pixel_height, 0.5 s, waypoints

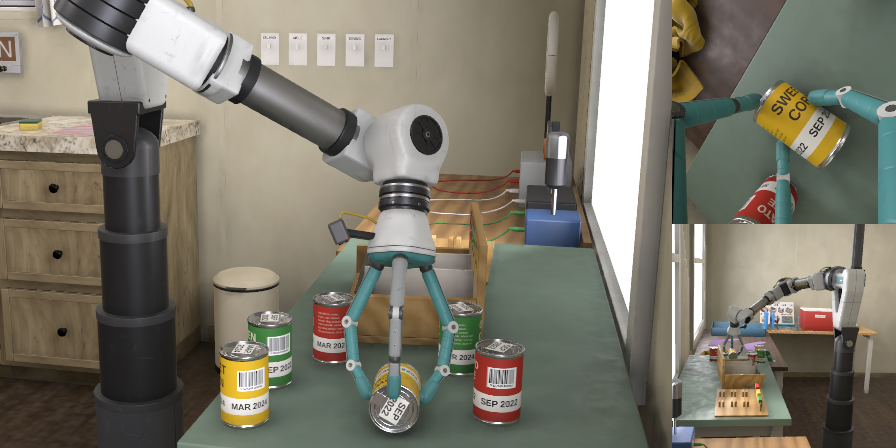R 70 396 943, -6 91 -42, 11 42 90, 54, tips 0 -30 198, 30 17 199, -31 17 199. Base. Camera 441, 0 21 98, 100 -1 0

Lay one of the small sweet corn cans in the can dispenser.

R396316100501500500485t500511498i477489494m524490494 B500500500
